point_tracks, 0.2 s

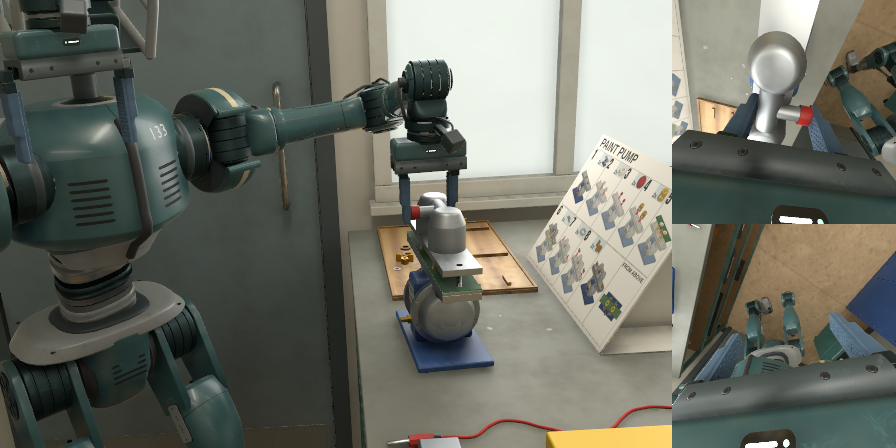R -284 -92 757, 6 95 31, -71 26 -65, 110. L 148 -18 1088, 6 94 33, -99 8 -6, 61. Base. Camera 558, -6 -95 -31
0: (58.4, 27.6, 0.719)
1: (131.6, 130.1, 0.799)
2: (18.9, 151.4, 0.714)
10: (426.8, 137.7, 1.049)
11: (402.8, 214.0, 1.086)
12: (452.7, 209.9, 1.091)
base: (0.000, 0.000, 0.000)

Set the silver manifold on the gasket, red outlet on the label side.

0: (57.9, 27.6, 0.719)
1: (131.2, 130.1, 0.799)
2: (18.5, 151.3, 0.714)
10: (426.6, 136.7, 1.046)
11: (405.8, 213.0, 1.084)
12: (449.7, 209.3, 1.088)
